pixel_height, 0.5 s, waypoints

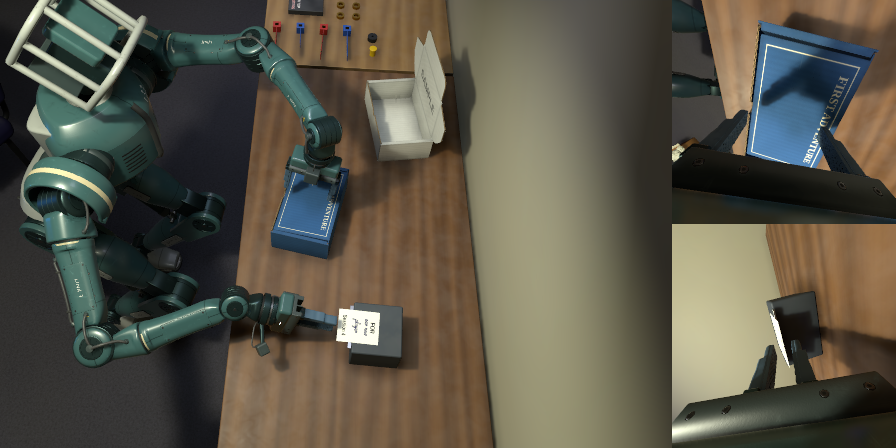R 62 1294 542, 97 22 -10, -22 98 2, 22. L 9 1263 874, -14 99 -2, 97 13 -22, 97. Base. Camera 1374, 5 85 52, 100 -6 0

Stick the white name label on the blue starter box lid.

R340324078500500500478 L327172131467498492433 B500500500
